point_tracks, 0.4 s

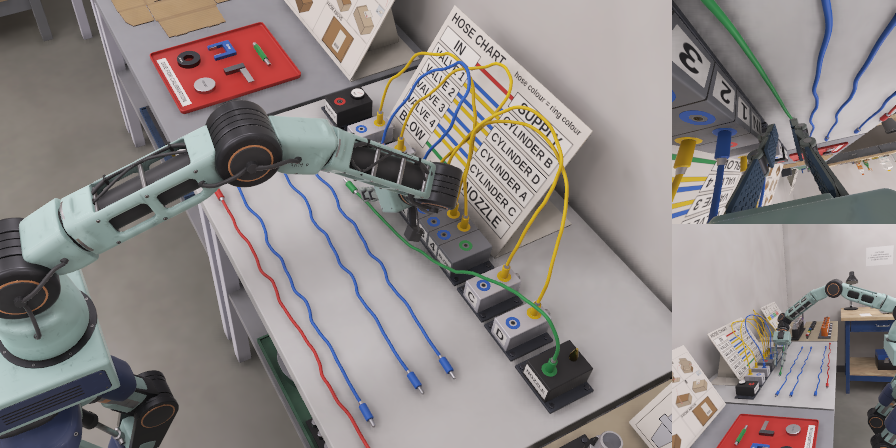R 76 -67 1468, -32 -2 95, -89 36 -29, 24. Base. Camera 1121, 0 -65 -76
0: (398.3, 187.6, 1.354)
1: (383.6, 185.3, 1.474)
2: (364.0, 193.0, 1.462)
base: (0.000, 0.000, 0.000)

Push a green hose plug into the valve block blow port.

0: (390.4, 182.5, 1.370)
1: (374.3, 180.9, 1.489)
2: (355.3, 189.1, 1.475)
